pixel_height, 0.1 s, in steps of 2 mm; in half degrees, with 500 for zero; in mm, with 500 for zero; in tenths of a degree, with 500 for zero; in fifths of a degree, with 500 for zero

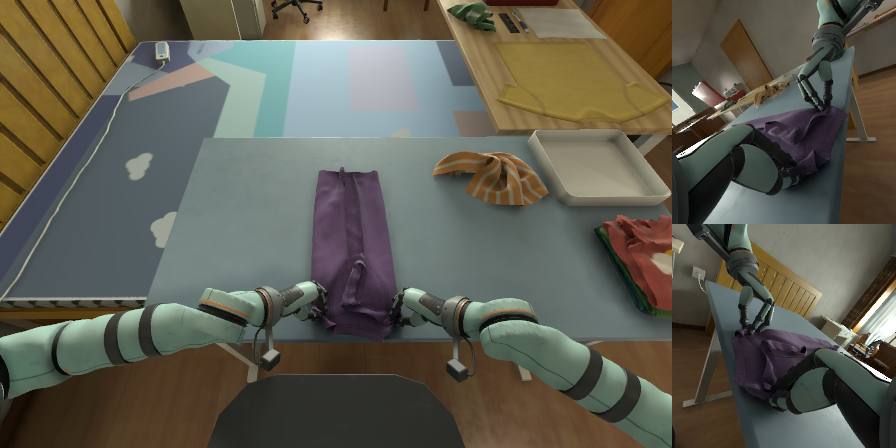R 115 575 168, -34 94 -6, -59 -16 79, 0, tips 13 33 105, 18 44 106, 3 38 104. L -31 575 179, 34 94 -7, -65 18 -74, 0, tips 13 -31 105, 18 -44 106, 5 -44 104. Base. Head 0 50. Camera 1371, 0 83 55, 100 0 0

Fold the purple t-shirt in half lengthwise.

R395317399499500500500t504532483i497478489m501492496 L320310399499500500499t503469484i497523488m499508496 B500500500 E500499
